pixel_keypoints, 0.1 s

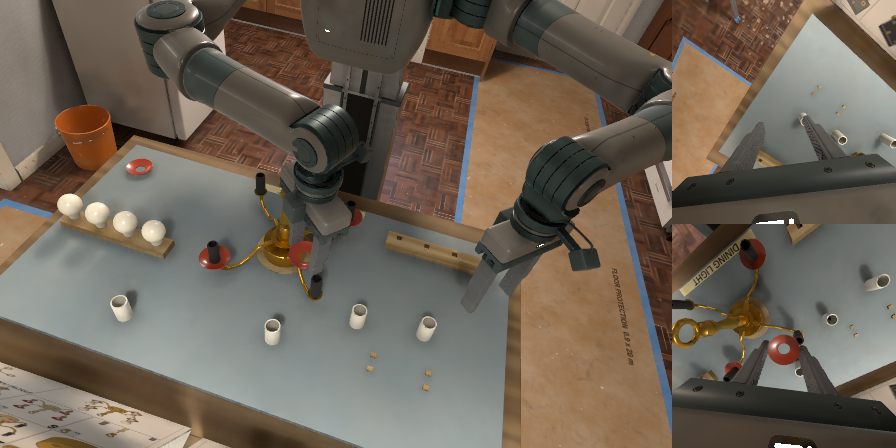R -52 50 778, -14 61 78, 53 71 -46, 55. L 248 113 733, -11 67 73, -88 28 -39, 72. Base. Camera 757, 10 -67 -73

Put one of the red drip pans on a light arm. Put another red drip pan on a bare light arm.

R505489512485529511504577512 L681533500629618500672589500 B500500500
